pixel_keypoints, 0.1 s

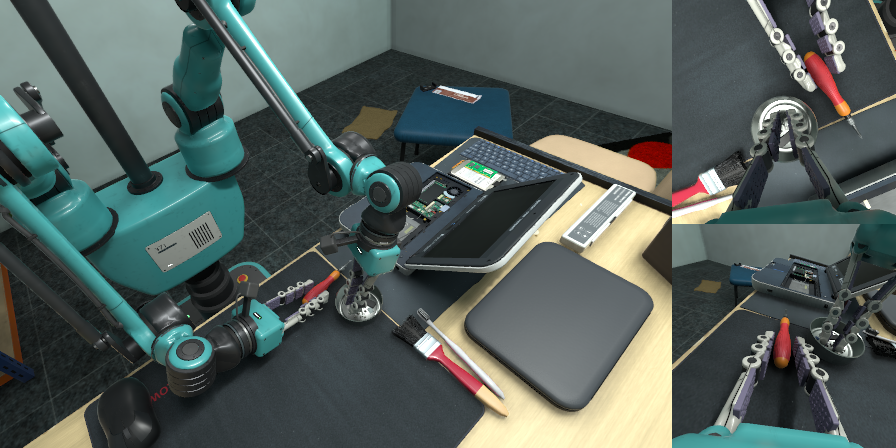R -47 139 708, 66 -28 70, 74 42 -53, 30. L 34 146 679, -20 78 59, -44 -61 66, 11. Camera 620, -11 -69 -71

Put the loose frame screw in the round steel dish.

R428645500 L533538488512598493522619487
